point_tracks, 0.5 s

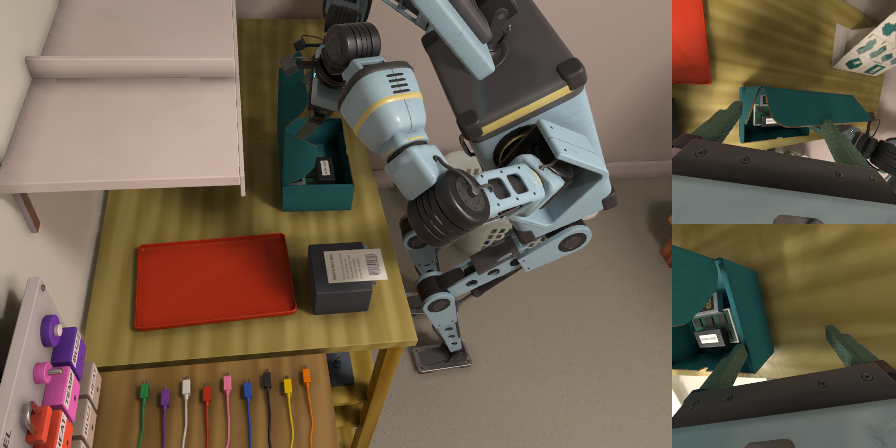R -36 -299 1418, -23 83 50, -19 -55 82, 110. L -58 -230 1096, -41 29 86, 7 -94 35, 110. Base. Camera 936, 9 -66 -74
0: (331.7, 57.3, 1.358)
1: (325.1, 114.1, 1.365)
2: (316.6, 94.7, 1.471)
10: (329.9, 72.7, 0.993)
11: (307.7, 76.7, 1.119)
12: (302.1, 134.4, 1.074)
base: (0.000, 0.000, 0.000)

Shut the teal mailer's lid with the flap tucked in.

0: (331.2, 59.9, 1.360)
1: (324.7, 116.8, 1.372)
2: (316.2, 95.9, 1.475)
10: (340.2, 94.3, 1.027)
11: (322.4, 94.7, 1.155)
12: (310.6, 150.4, 1.110)
